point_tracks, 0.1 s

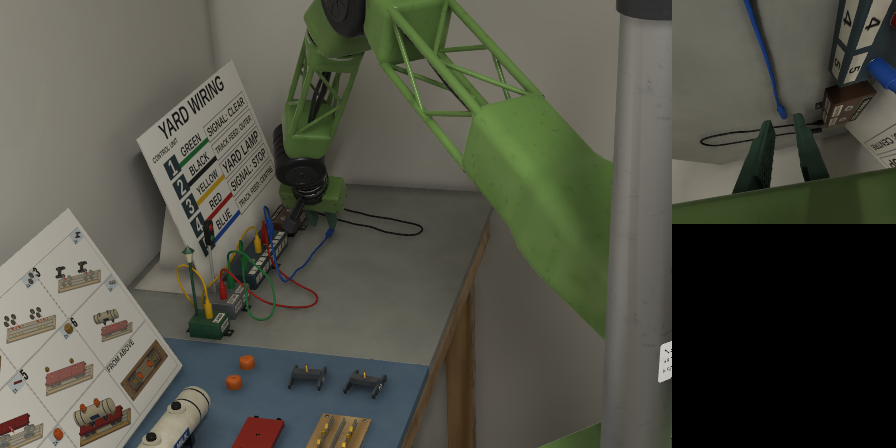R -21 -2 2087, 17 48 86, -96 -12 25, 25. Base. Camera 945, -7 -90 -44
0: (311.6, 189.3, 1.984)
1: (335.1, 223.6, 2.082)
2: (312.0, 220.8, 2.093)
base: (0.000, 0.000, 0.000)

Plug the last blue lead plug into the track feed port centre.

0: (310.2, 190.7, 1.986)
1: (336.2, 223.9, 2.082)
2: (313.1, 222.5, 2.094)
